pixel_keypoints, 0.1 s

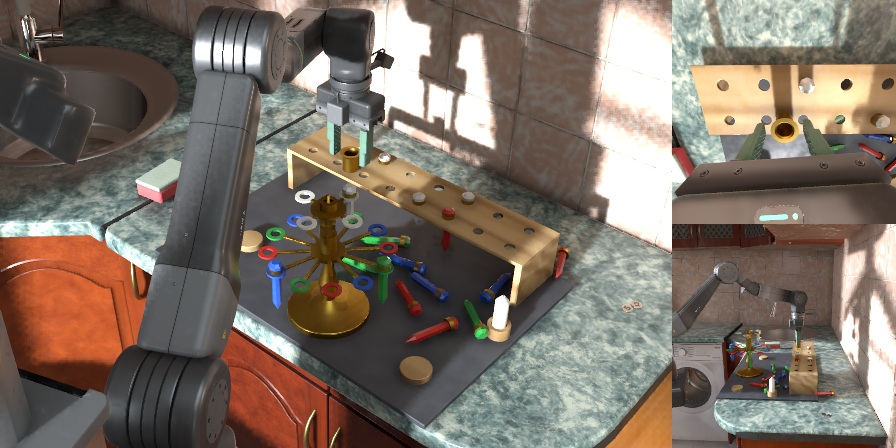R 24 -124 1610, 0 80 60, 80 36 -49, 53. Base. Camera 996, 0 -80 -60

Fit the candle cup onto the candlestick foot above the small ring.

R513301500505388494521397506 B500500500
